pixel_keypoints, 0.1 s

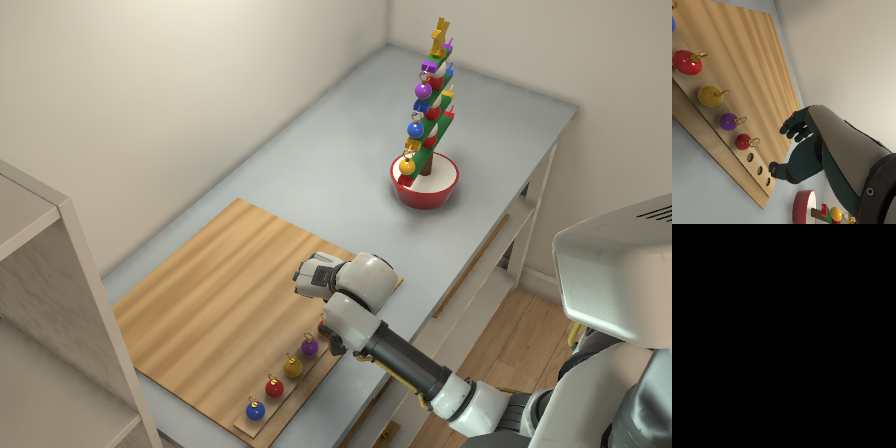R -15 128 1225, 20 29 94, -92 -28 28, 48, tips 15 15 124, 21 78 125, 4 79 126, -12 79 122, -27 81 109. Base. Camera 1074, 0 -71 -70

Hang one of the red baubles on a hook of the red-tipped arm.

R473602509504629509472614508t500500500i500500500m500500500l500500500 B500500500
